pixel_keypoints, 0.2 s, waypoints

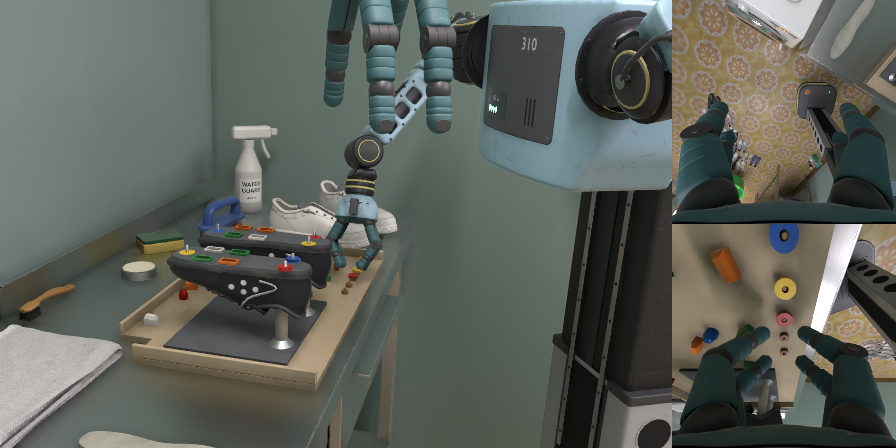R 32 76 1359, -11 99 -6, 97 9 -21, 28, tips 19 -22 131, 19 22 131, -19 21 130, -19 -22 131. L 31 -88 481, -3 96 28, -23 -28 93, 112, tips 19 66 131, 19 -66 131, -19 -66 131, -19 66 131. Base. Camera 1413, 3 -96 -28

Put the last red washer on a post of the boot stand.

R521467501505554501525558502t500501500i500499500m500500500r500501500 L552094500 B500500500
